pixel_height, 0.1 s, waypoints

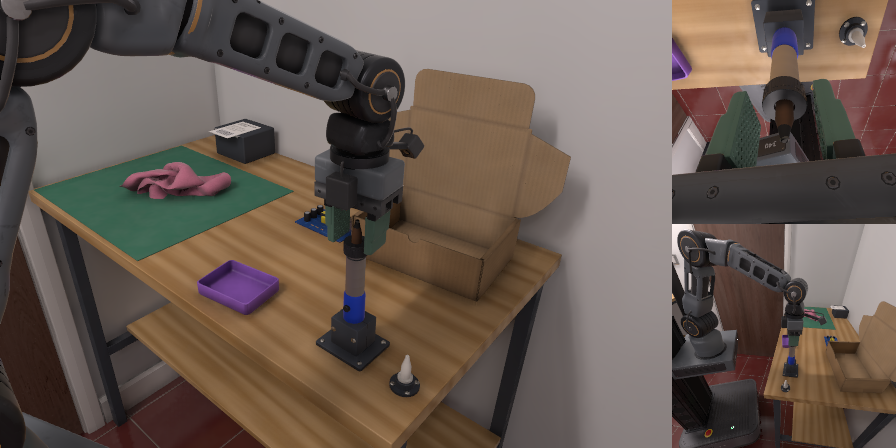R 30 325 562, 0 100 0, 82 0 -57, 44. Camera 510, 1 48 88, 100 -1 0

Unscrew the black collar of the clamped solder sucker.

R356241174500501500460
